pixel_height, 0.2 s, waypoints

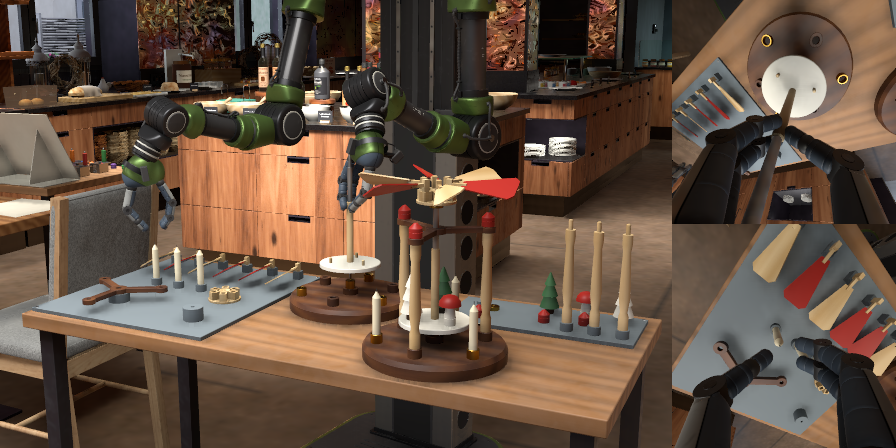R -403 402 1927, 13 99 4, 95 -14 29, 24, tips 0 -21 145, 12 20 146, -12 20 146. L 27 336 1765, -28 96 4, 40 15 -90, 0, tips 0 8 142, 12 -11 145, -12 -8 145. Base. Camera 539, 0 21 98, 100 1 0

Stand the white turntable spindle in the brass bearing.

R152222137500501500500t500500500i500500500m500500500 L351210192499499500500t500484491i500519491m500514493
